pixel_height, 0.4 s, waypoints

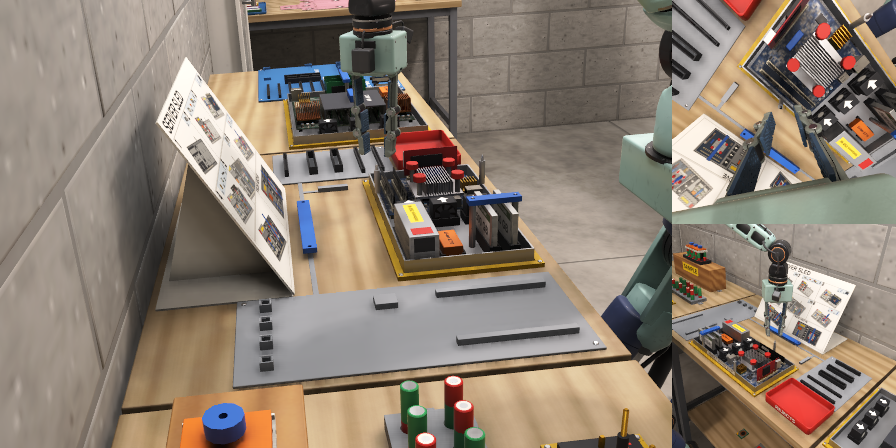R 46 394 1249, 0 100 -1, 89 0 -45, 34. Base. Camera 511, -2 40 92, 100 6 0

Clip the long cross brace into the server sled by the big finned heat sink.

R318177083501448500500 B500500500
